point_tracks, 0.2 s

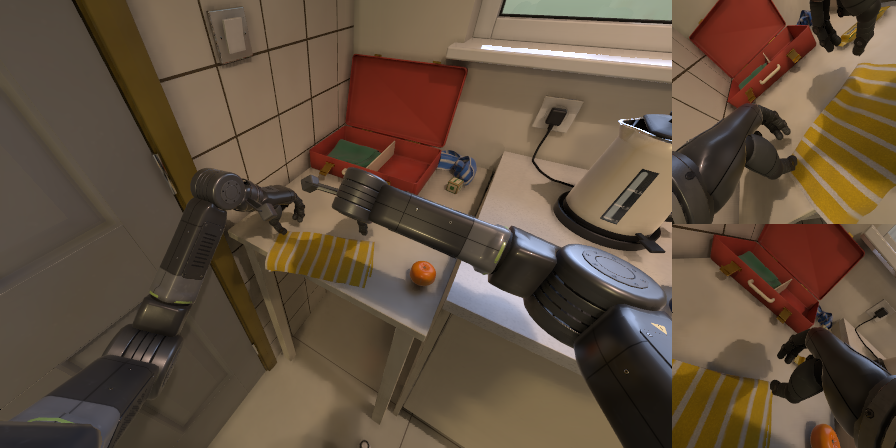R 76 -4 638, 5 62 79, 41 -73 54, 35, tips 15 21 124, 24 72 125, 6 72 125, -10 40 67, -21 39 60. L -114 -1 686, 13 64 75, -60 66 -46, 34, tips 15 -22 124, 24 -72 125, 6 -72 125, -9 -40 66, -22 -39 60. Base. Head 13 38. Camera 1337, -2 -73 -68
0: (370.2, 183.7, 0.544)
1: (363.4, 230.2, 0.623)
2: (371.7, 212.9, 0.653)
3: (0.015, 0.021, 0.124)
4: (0.024, 0.072, 0.125)
5: (0.006, 0.072, 0.125)
6: (-0.010, 0.040, 0.067)
7: (-0.021, 0.039, 0.060)
10: (275.3, 186.7, 0.596)
11: (281.9, 229.7, 0.674)
12: (296.6, 215.4, 0.699)
13: (0.015, -0.022, 0.124)
14: (0.024, -0.072, 0.125)
15: (0.006, -0.072, 0.125)
16: (-0.009, -0.040, 0.066)
17: (-0.022, -0.039, 0.060)
base: (0.000, 0.000, 0.000)
head: (0.229, 0.663)

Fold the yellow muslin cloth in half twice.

0: (370.3, 183.7, 0.544)
1: (363.4, 230.2, 0.623)
2: (371.8, 212.9, 0.654)
3: (0.015, 0.022, 0.124)
5: (0.006, 0.071, 0.125)
10: (275.1, 188.5, 0.598)
11: (281.7, 231.2, 0.676)
12: (296.3, 216.9, 0.700)
14: (0.023, -0.072, 0.125)
15: (0.006, -0.071, 0.125)
16: (-0.009, -0.040, 0.067)
17: (-0.021, -0.039, 0.060)
head: (0.228, 0.666)
